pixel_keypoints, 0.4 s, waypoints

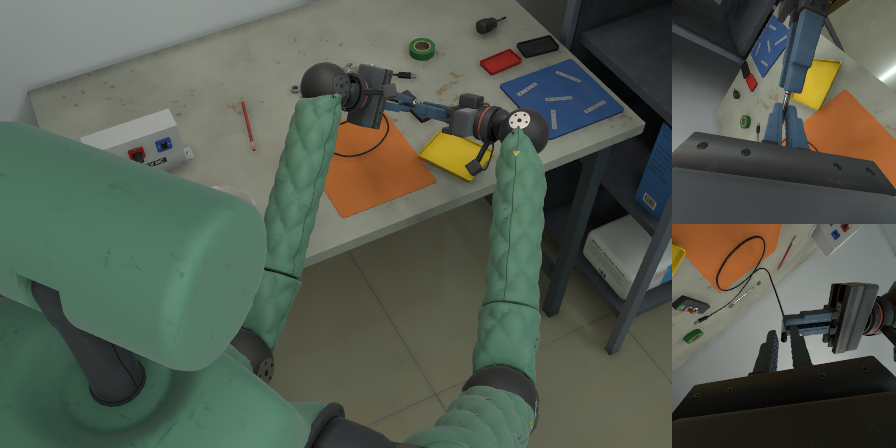R 171 -222 1521, -79 -29 55, -61 22 -76, 18. L 131 -234 1535, 72 3 69, -22 95 19, 7. Camera 1224, -4 -63 -77

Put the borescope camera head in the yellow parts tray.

R642348500592321498582332502 L523306500564327500568312500
